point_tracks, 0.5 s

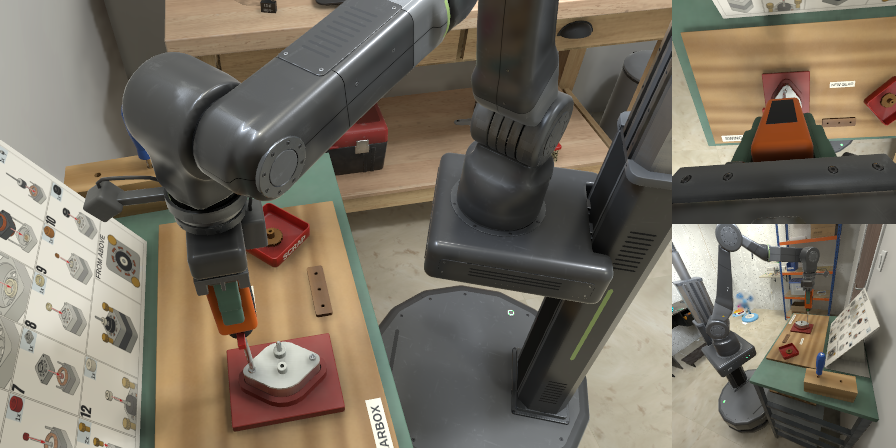R -109 71 602, 1 69 72, -22 -70 68, 42. Base. Camera 1564, 0 -68 -73
0: (210.3, 209.5, 0.516)
1: (232.0, 316.5, 0.581)
2: (226.4, 269.4, 0.623)
base: (0.000, 0.000, 0.000)

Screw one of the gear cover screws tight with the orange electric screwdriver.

0: (211.9, 216.6, 0.524)
1: (231.4, 315.9, 0.594)
2: (226.9, 276.4, 0.629)
